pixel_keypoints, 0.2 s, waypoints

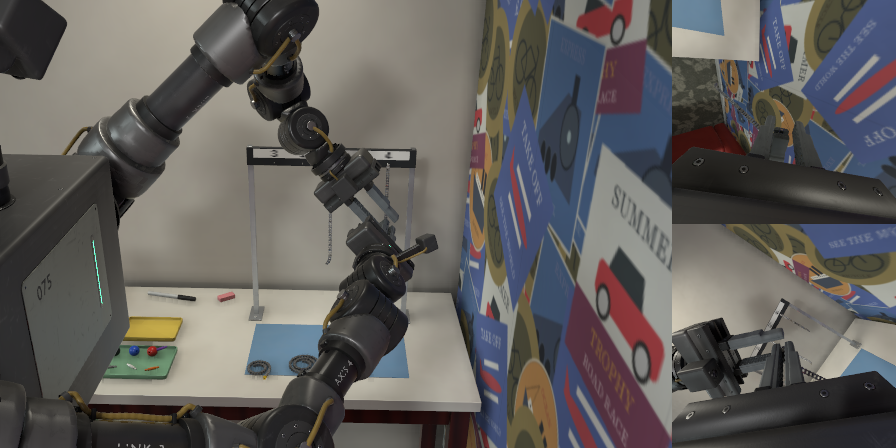R 85 9 1160, 16 -40 90, 67 72 20, 5. L 84 -6 1178, 67 72 20, 73 -57 -38, 26. Camera 882, 1 -91 -41

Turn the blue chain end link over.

R541553500545501500552512500 L501418500557482500537505500
